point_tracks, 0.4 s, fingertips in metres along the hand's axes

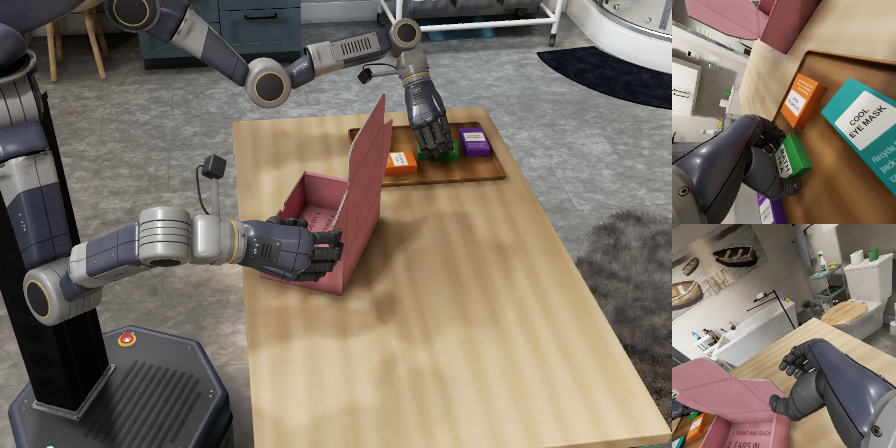R -28 10 1174, 45 -14 88, 87 31 -39, 39, tips 15 20 124, 21 74 126, 4 74 125, -13 75 122, -28 77 109. L 203 -161 1696, 40 74 54, 5 -61 79, 52, tips 15 -10 125, 21 -78 125, 4 -78 126, -13 -77 122, -27 -88 110. Base. Camera 1783, 1 -79 -61
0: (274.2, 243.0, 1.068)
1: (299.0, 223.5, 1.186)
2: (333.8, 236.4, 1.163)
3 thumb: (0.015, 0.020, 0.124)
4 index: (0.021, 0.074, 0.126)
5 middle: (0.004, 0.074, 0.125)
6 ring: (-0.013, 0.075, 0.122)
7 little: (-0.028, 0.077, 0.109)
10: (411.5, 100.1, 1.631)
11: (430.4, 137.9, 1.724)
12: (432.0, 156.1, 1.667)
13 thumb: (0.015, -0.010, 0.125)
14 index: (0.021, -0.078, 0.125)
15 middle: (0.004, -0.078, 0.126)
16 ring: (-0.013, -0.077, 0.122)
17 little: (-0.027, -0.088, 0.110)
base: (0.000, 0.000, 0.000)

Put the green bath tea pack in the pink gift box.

0: (274.3, 242.9, 1.068)
1: (299.2, 223.5, 1.186)
2: (333.8, 236.3, 1.163)
3 thumb: (0.015, 0.019, 0.124)
4 index: (0.021, 0.074, 0.125)
7 little: (-0.028, 0.076, 0.109)
10: (411.8, 100.3, 1.631)
11: (430.8, 140.0, 1.719)
12: (432.0, 154.1, 1.674)
13 thumb: (0.016, -0.022, 0.124)
14 index: (0.021, -0.073, 0.125)
15 middle: (0.004, -0.076, 0.125)
16 ring: (-0.013, -0.072, 0.122)
17 little: (-0.028, -0.090, 0.109)
